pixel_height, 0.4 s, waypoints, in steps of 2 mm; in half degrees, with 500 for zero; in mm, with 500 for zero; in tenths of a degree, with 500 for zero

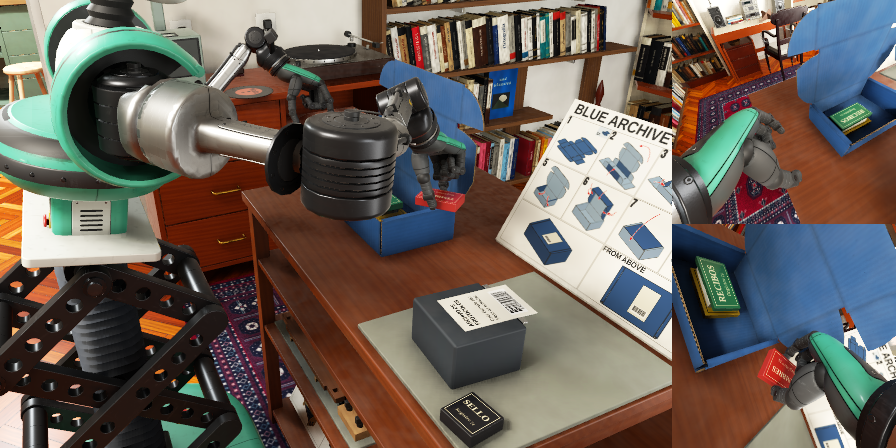R 170 437 949, 18 98 -11, 51 1 86, 27, tips 14 20 124, 16 79 125, 6 45 63, -10 43 56, -22 42 51. L -63 407 1334, 13 88 -45, -96 -1 -28, 44, tips 15 -6 124, 15 -87 126, 6 -43 74, -10 -40 66, -21 -39 60. Base. Camera 1298, -1 46 89, 100 2 0

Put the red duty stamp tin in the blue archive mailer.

R417183430500537500485t502524493i502473494m500499501r500500500l501500500 L312117446500500500499t499499500i500499500m500500500r500500499l500500500 B500500500
